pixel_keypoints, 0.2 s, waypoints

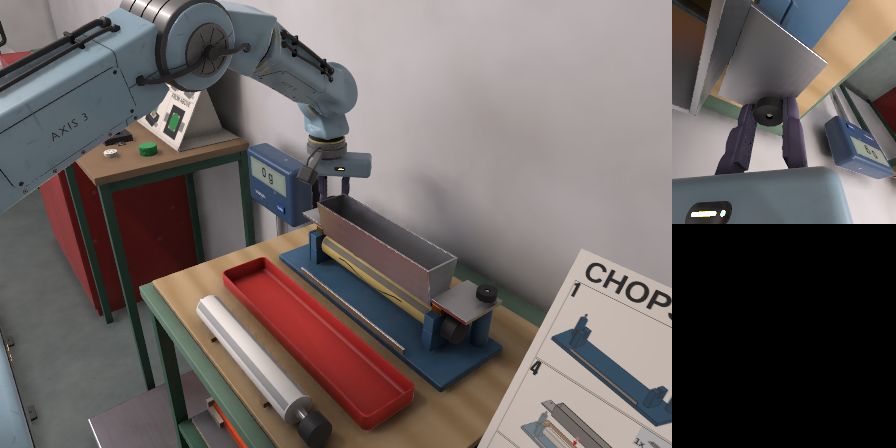R -16 -46 938, -1 87 49, -99 -6 10, 26. Base. Camera 533, 1 -87 -49

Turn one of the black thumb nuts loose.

R491369494496462500486465489 B500500500
